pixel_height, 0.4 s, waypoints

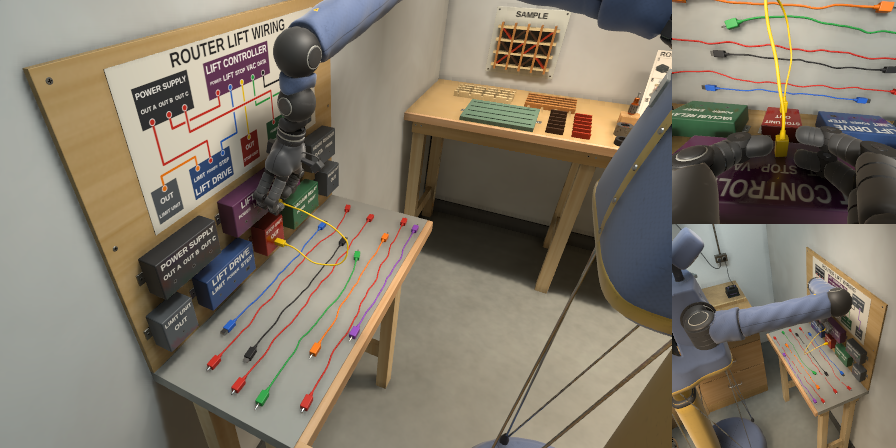R -139 549 862, -23 97 12, -44 1 -90, 25, tips 0 -24 158, 15 23 160, -15 23 160. Base. Camera 768, 0 58 81, 100 0 0

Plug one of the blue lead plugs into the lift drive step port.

R293194250t500501500i500500500m500501500 B500500500
